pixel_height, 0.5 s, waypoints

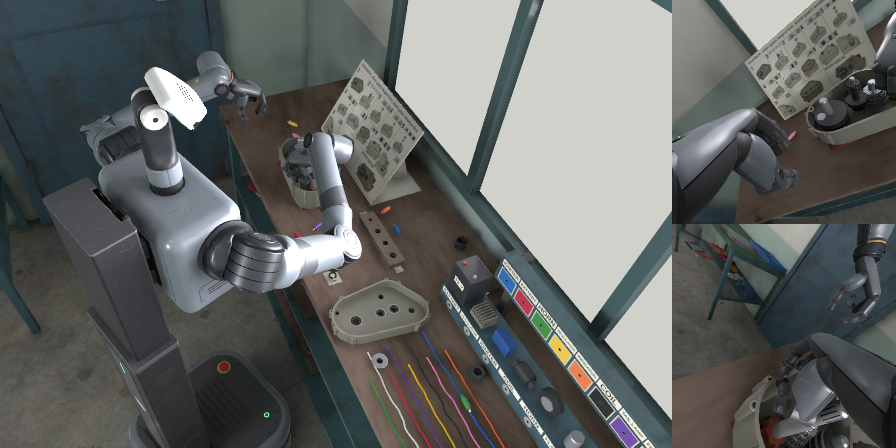R -61 1208 1253, -10 99 7, -80 -12 58, 0, tips 18 34 107, 25 54 109, 6 45 64, -14 43 57. L -210 1109 1435, 0 100 0, -83 0 -56, 32, tips 17 -23 124, 26 -71 125, 6 -71 125, -13 -40 67. Base. Camera 1303, 4 75 66, 100 -5 0

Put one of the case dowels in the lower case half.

R296179091500500500501t501507497i500494496m500500500r500499501 L251113194500500500501t500500500i500500500m500500500r500500500 B500500500
